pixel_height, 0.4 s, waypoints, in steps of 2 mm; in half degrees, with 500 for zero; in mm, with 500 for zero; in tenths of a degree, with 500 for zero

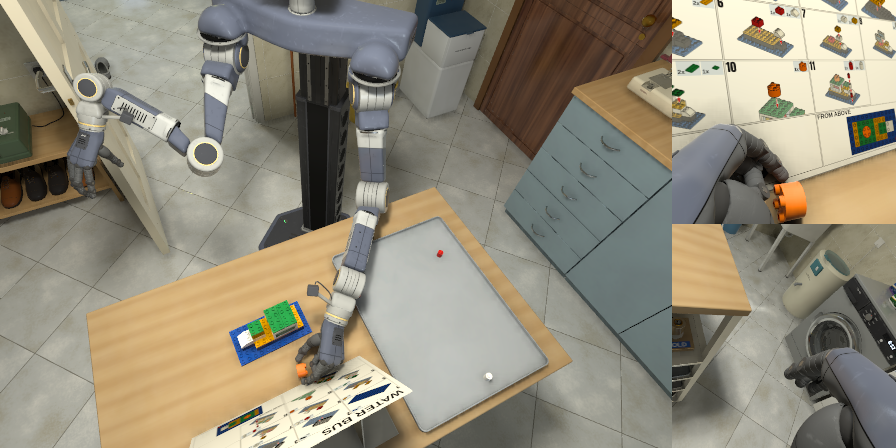R -594 804 700, 0 100 0, -36 0 -93, 96, tips 15 -12 123, 21 106 124, 4 106 125, -13 107 122, -28 104 102. L -44 965 248, -64 68 -35, -30 21 93, 27, tips 15 -17 124, 15 -75 125, 6 -44 74, -10 -40 66, -22 -39 60. Base. Camera 1845, 3 82 58, 100 -4 0

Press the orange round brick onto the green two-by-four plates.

R104177521 L302368440500500500493t500495500i500504500m500500500r500499501l500500500 B500500500
